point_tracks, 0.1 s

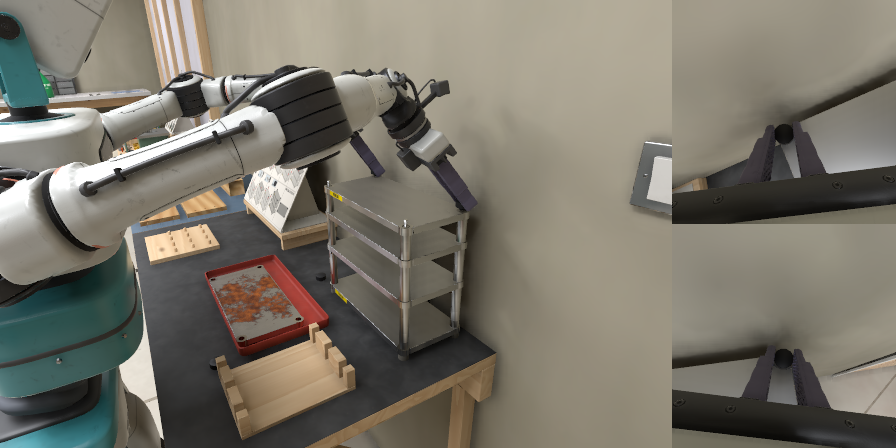R 244 -47 767, 64 65 41, 21 37 -91, 27. L 102 -140 1015, 60 68 41, 21 36 -91, 27. Base. Camera 582, -5 -92 -38
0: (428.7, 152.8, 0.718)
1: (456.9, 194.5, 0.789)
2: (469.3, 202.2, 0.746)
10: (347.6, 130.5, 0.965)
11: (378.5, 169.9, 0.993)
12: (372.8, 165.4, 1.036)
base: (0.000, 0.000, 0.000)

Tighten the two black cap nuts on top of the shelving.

0: (425.9, 150.1, 0.738)
1: (462.2, 196.6, 0.776)
2: (464.5, 200.0, 0.758)
10: (347.3, 129.0, 0.984)
11: (376.0, 168.7, 1.005)
12: (376.0, 166.6, 1.023)
base: (0.000, 0.000, -0.001)
